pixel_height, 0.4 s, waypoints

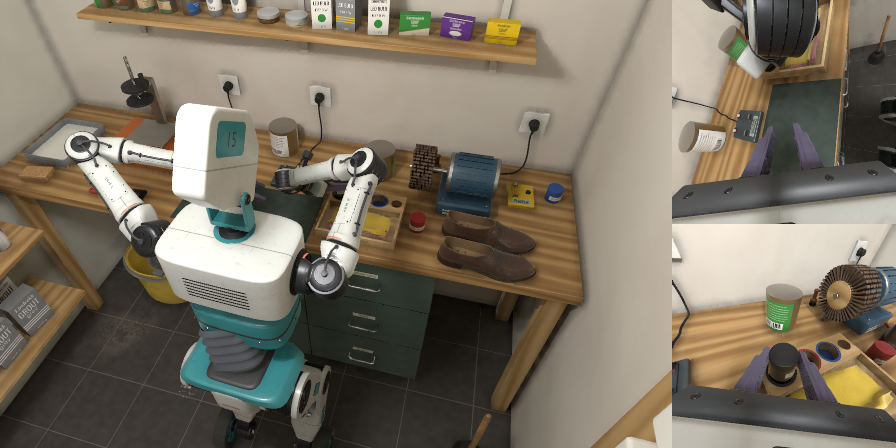R -12 1059 1219, 63 54 56, 66 0 -75, 51. L -272 1020 1133, 51 76 39, 7 42 -90, 33. Base. Camera 1149, -2 72 69, 100 3 0

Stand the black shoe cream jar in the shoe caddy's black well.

R340186071500500500488 L259191129 B500500500
